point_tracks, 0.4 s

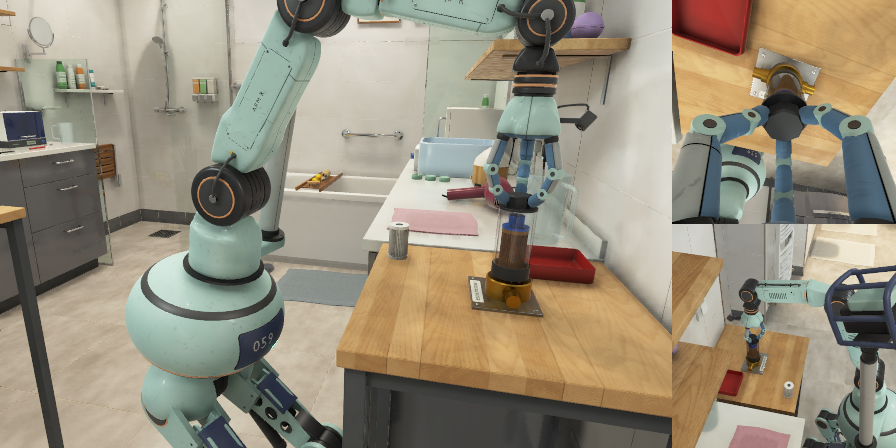R 288 -46 700, -2 96 28, -43 24 -87, 33, tips 0 -25 146, 21 13 146, -21 11 146. Base. Camera 319, 2 -96 -28
0: (529.5, 115.2, 0.666)
1: (519.7, 190.6, 0.723)
2: (517.4, 196.9, 0.677)
3: (0.000, -0.025, 0.146)
4: (0.021, 0.013, 0.146)
5: (-0.021, 0.011, 0.146)
base: (0.000, 0.000, 0.000)

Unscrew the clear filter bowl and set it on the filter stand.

0: (529.1, 112.9, 0.666)
1: (509.5, 189.2, 0.716)
2: (527.6, 194.0, 0.682)
3: (0.000, -0.002, 0.135)
4: (-0.006, -0.005, 0.128)
5: (0.008, -0.005, 0.127)
